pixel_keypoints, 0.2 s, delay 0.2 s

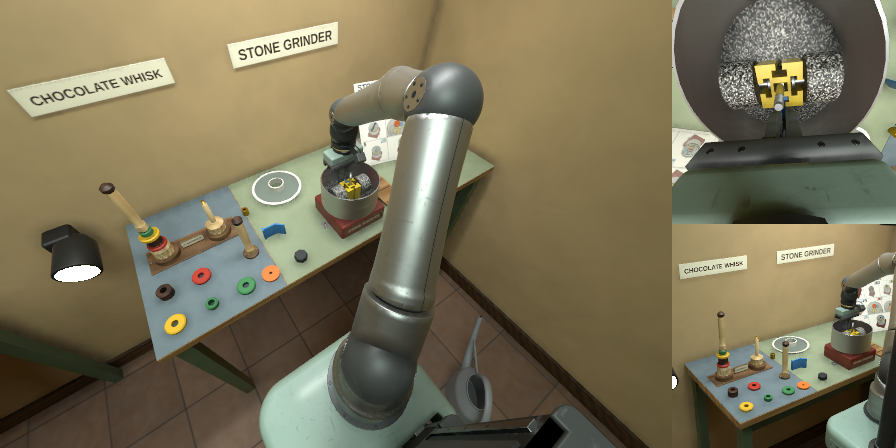R 22 -139 855, 0 63 78, -83 44 -35, 4. Camera 700, 0 -63 -78

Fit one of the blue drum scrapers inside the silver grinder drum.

R506386500511431502501437498
